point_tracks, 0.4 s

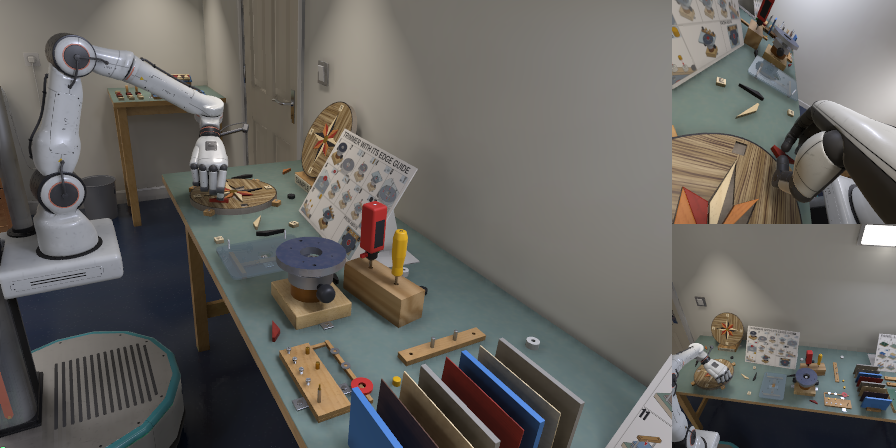R -361 -75 1502, -3 94 33, 22 33 -92, 0, tips 24 49 155, 26 80 158, 9 62 100, -14 57 89, -31 56 80. Base. Camera 1434, 4 -91 -41
0: (216.9, 160.6, 1.463)
1: (218.9, 197.8, 1.512)
2: (218.9, 199.6, 1.493)
3: (0.024, 0.049, 0.155)
4: (0.026, 0.080, 0.158)
5: (0.009, 0.062, 0.100)
6: (-0.014, 0.057, 0.089)
7: (-0.031, 0.056, 0.080)
base: (0.000, 0.000, 0.000)

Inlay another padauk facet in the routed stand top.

0: (216.6, 156.3, 1.501)
1: (218.8, 192.7, 1.550)
2: (222.4, 194.0, 1.537)
3: (0.024, 0.051, 0.154)
4: (0.026, 0.078, 0.156)
5: (0.009, 0.061, 0.100)
6: (-0.014, 0.058, 0.089)
7: (-0.030, 0.056, 0.080)
